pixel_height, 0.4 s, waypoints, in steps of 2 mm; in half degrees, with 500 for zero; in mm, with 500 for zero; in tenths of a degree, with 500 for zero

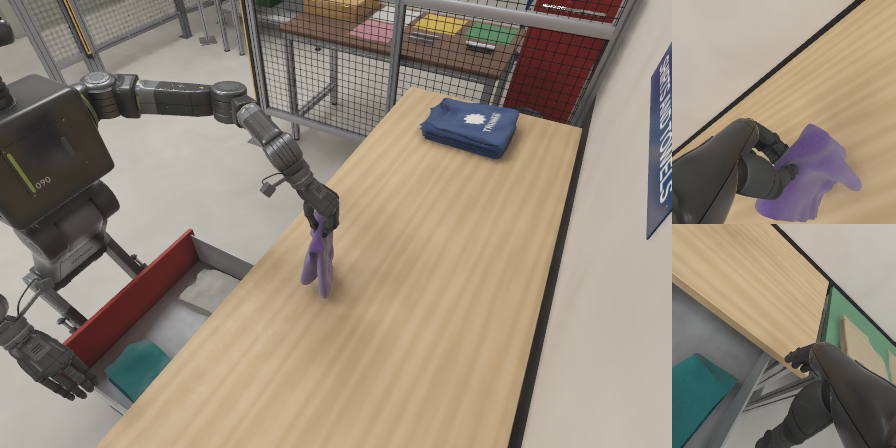R -589 878 392, 0 100 0, 89 0 -46, 96, tips 15 -12 123, 21 106 124, 4 106 125, -13 107 122, -28 103 103. L -43 751 707, -4 100 2, -90 -4 43, 1, tips 22 -43 122, 23 -62 127, 5 -56 126, -13 -50 122, -28 -51 109. Base. Camera 1761, 0 72 69, 100 0 0

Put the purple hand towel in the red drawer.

R074371441500500500499t500500500i500500500m500500500l500501499 L319228505500500500499t499464478i497528487m499514493r500500500l500500500 B500500500
